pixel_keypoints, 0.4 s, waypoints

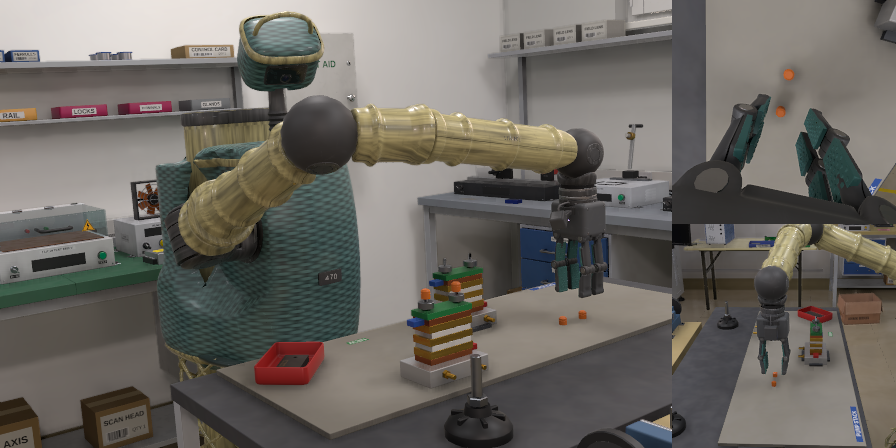R 433 105 1387, 6 99 16, -49 -11 87, 42. Camera 410, -6 -99 -15

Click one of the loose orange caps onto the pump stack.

R742505503758608504729600502
